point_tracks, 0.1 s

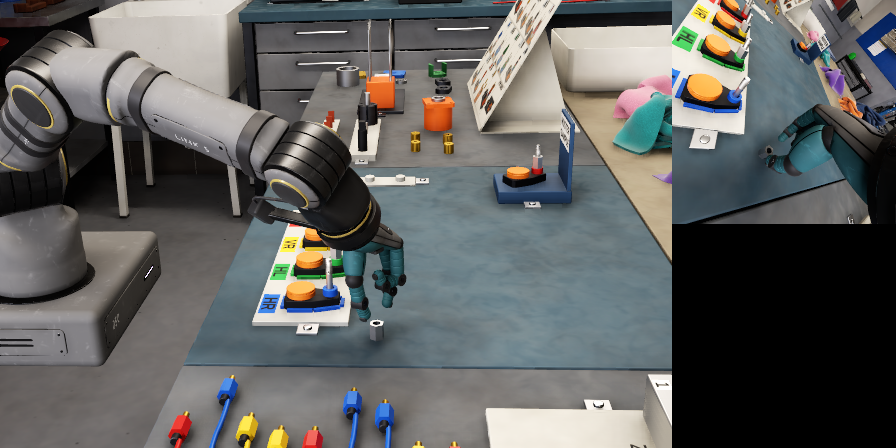R 43 86 945, 4 93 37, 66 -30 69, 14, tips 13 21 104, 13 59 106, 5 36 62. Base. Camera 469, -4 -93 -37
0: (372.0, 198.6, 0.901)
1: (364.8, 308.9, 0.934)
2: (384.7, 297.5, 0.957)
3: (0.013, 0.021, 0.104)
4: (0.013, 0.059, 0.106)
5: (0.005, 0.036, 0.062)
base: (0.000, 0.000, 0.000)

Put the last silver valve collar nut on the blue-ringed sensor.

0: (372.4, 218.0, 0.909)
1: (365.3, 326.6, 0.941)
2: (384.9, 315.0, 0.965)
5: (0.005, 0.036, 0.061)
